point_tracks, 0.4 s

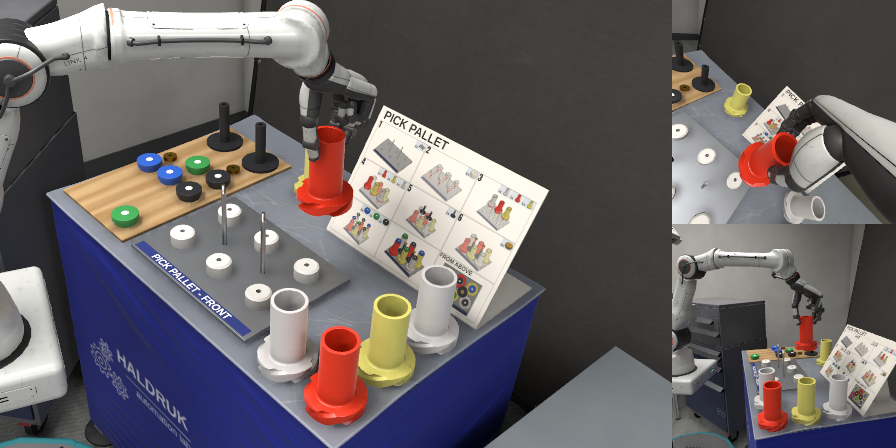R -16 -151 1458, -6 81 59, 57 -46 68, 57, tips 21 26 177, 34 103 178, 9 104 178, -14 61 79, -31 59 72. Base. Camera 1053, 6 -81 -59
0: (330.1, 81.6, 1.387)
1: (314.3, 149.3, 1.431)
2: (338.3, 133.1, 1.484)
3: (0.021, 0.026, 0.177)
4: (0.034, 0.103, 0.178)
5: (0.009, 0.104, 0.178)
6: (-0.014, 0.061, 0.079)
7: (-0.031, 0.059, 0.072)
base: (0.000, 0.000, 0.000)

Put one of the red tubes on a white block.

0: (286.3, 62.4, 1.418)
1: (273.9, 127.5, 1.467)
2: (294.2, 115.6, 1.510)
3: (0.024, 0.060, 0.169)
4: (0.032, 0.087, 0.175)
5: (0.008, 0.088, 0.173)
7: (-0.030, 0.059, 0.072)
